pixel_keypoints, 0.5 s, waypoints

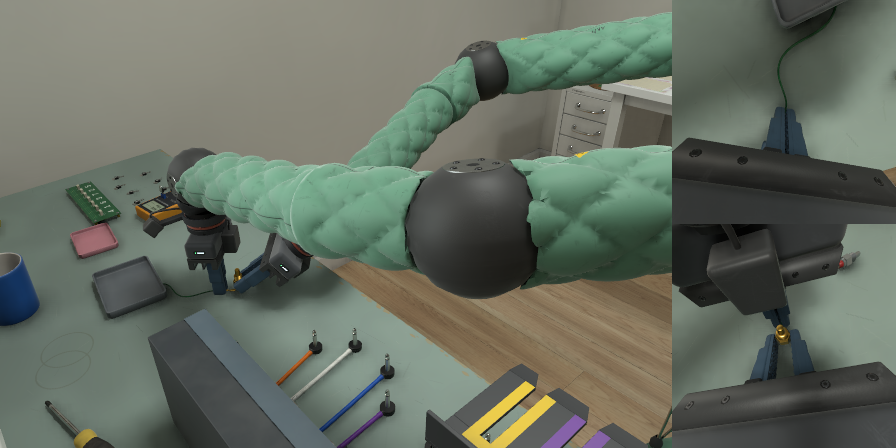R -156 95 935, -75 54 39, 6 -53 85, 18. L -199 106 943, 5 85 52, 6 -52 85, 2. Camera 582, -5 -85 -52

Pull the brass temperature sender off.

R464524497412584505414574489 L372504501384587498382596503
